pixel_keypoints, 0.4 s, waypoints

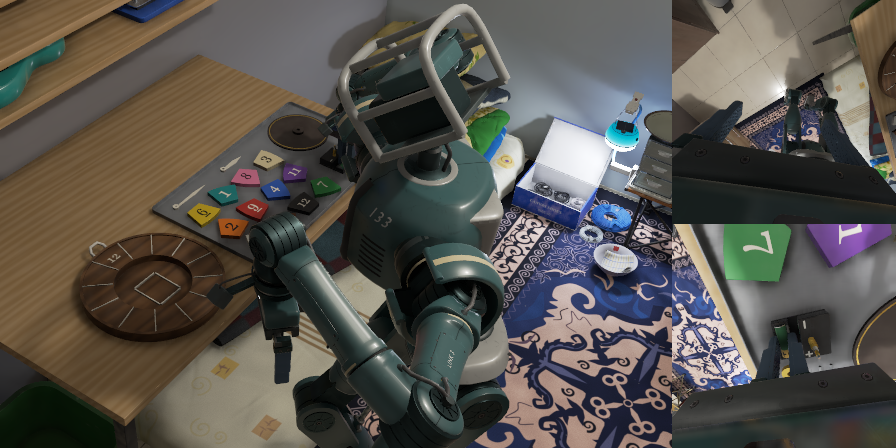R 25 -160 2305, -6 74 66, -84 -40 36, 13. L -90 177 1356, -6 75 66, -21 -65 73, 110. Base. Camera 1412, 6 -75 -65

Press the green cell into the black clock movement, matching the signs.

R512344500517408498501398501 L440589501431628501446726500
